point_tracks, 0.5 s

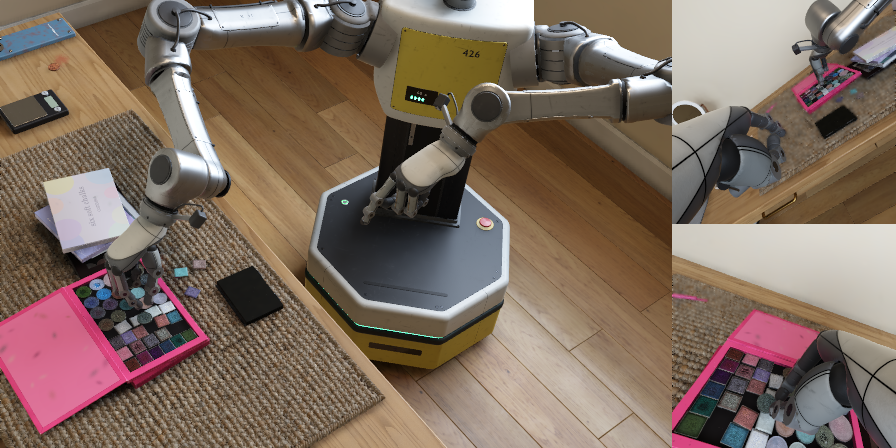R -332 130 1584, 8 83 55, -87 33 -38, 0, tips 17 42 134, 17 60 135, 7 47 77, -11 43 69. L 111 -18 1587, -21 74 64, 76 -29 58, 0, tips 27 -85 102, 31 -119 131, 6 -44 71, -10 -41 63. Camera 1319, 8 -68 -73
0: (127.2, 241.1, 1.519)
1: (146.9, 296.7, 1.588)
2: (135.9, 300.9, 1.580)
3: (0.017, 0.042, 0.134)
4: (0.017, 0.060, 0.135)
5: (0.007, 0.047, 0.077)
6: (-0.011, 0.043, 0.069)
10: (418.3, 157.5, 1.511)
11: (403.8, 210.8, 1.593)
12: (395.4, 214.1, 1.581)
13: (0.027, -0.085, 0.102)
14: (0.031, -0.119, 0.131)
15: (0.006, -0.044, 0.071)
16: (-0.010, -0.041, 0.063)

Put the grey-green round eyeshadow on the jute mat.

0: (151.0, 236.9, 1.528)
1: (166.7, 294.0, 1.595)
2: (155.2, 296.8, 1.589)
3: (0.017, 0.045, 0.135)
4: (0.018, 0.056, 0.135)
5: (0.007, 0.047, 0.080)
6: (-0.011, 0.043, 0.072)
10: (418.3, 157.4, 1.511)
11: (403.9, 210.7, 1.593)
12: (395.5, 214.0, 1.581)
13: (0.027, -0.085, 0.103)
15: (0.006, -0.044, 0.070)
